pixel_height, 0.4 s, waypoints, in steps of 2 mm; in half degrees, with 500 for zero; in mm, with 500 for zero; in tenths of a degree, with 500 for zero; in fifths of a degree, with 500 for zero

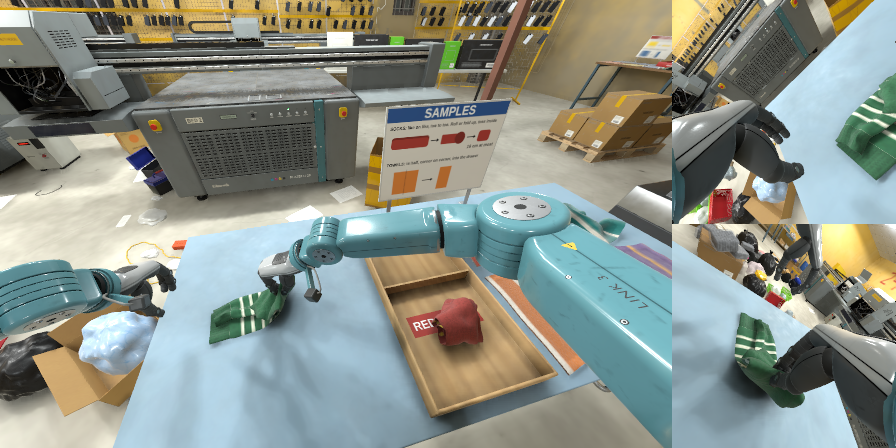R -137 482 297, -8 100 2, -97 -8 23, 2, tips 15 36 125, 21 52 126, 6 54 126. L -372 445 251, 0 100 0, 22 0 -98, 45, tips 15 -17 124, 21 -76 125, 4 -77 125. Base. Head 0 42. Camera 1384, 0 67 74, 100 0 0

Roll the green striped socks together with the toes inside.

R275289451499498498498t504539480i496473486m499487493 L163298470500500500501t500501500i500500500m500500500 B500500500 E505495
